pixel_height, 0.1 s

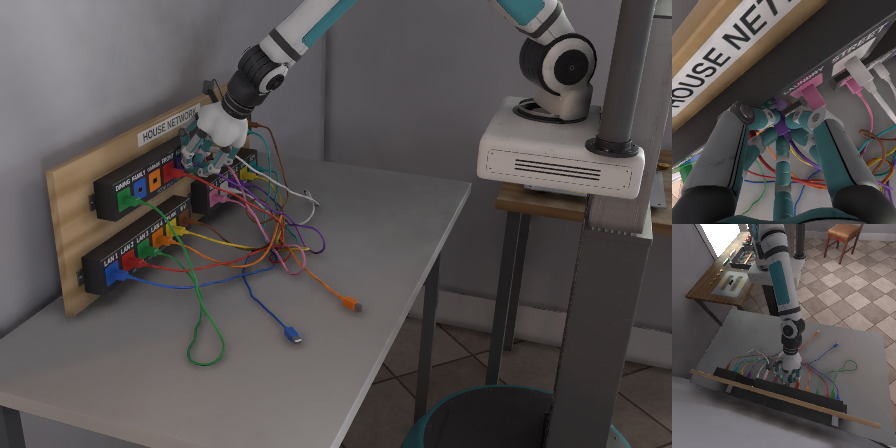R -263 522 1414, -55 81 19, 77 58 -26, 19, tips 0 -22 146, 15 -4 145, 10 11 143, -10 11 144, -15 -4 145. Base. Camera 707, 1 41 91, 100 -3 0

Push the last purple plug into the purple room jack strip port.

R196164184503501510516t500499501i510495501m505511504r495511504l490495502 B500500500
